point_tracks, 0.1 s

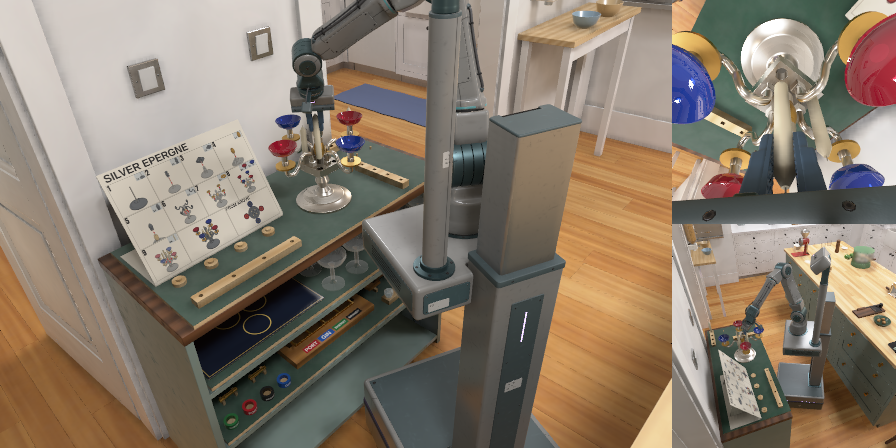R -54 -268 1432, 7 57 82, -100 5 5, 16. Base. Camera 839, -7 -83 -55
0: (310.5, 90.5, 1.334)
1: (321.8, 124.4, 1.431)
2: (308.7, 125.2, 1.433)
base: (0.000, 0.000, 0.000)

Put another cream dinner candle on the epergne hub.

0: (311.3, 99.6, 1.347)
1: (319.4, 132.7, 1.445)
2: (312.2, 133.1, 1.446)
